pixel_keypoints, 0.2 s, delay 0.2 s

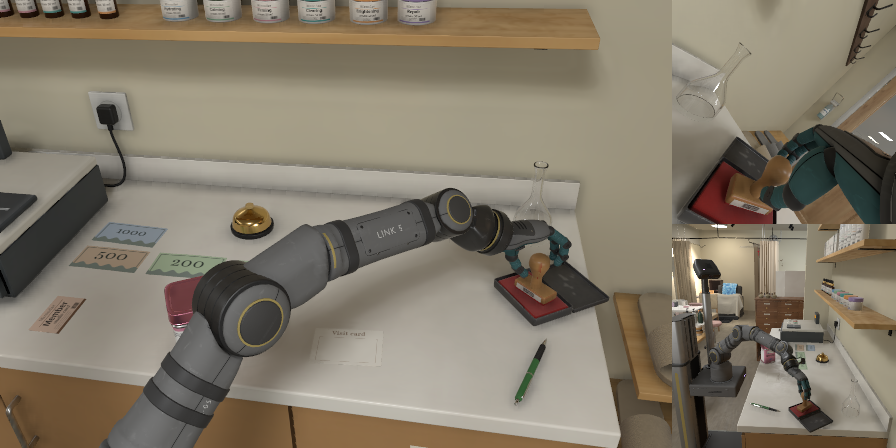R 312 61 978, 40 68 61, 89 -45 -8, 39, tips 13 13 104, 18 65 105, 3 65 105. Camera 674, -4 -84 -55

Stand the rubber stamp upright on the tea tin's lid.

R679456481675556483719524482t500492500i500508500m500508500
